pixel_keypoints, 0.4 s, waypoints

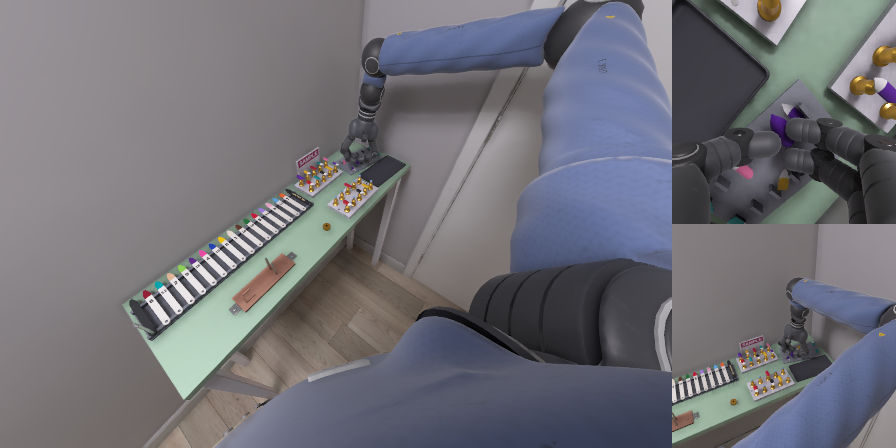R 84 -258 916, -12 63 76, -99 -16 -2, 2, tips 0 -14 158, 15 11 160, -15 9 159. Base. Camera 571, 0 -64 -77

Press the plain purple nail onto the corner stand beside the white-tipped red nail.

R519366430516410437513410437t500503499i500497499m500500500 B500500500
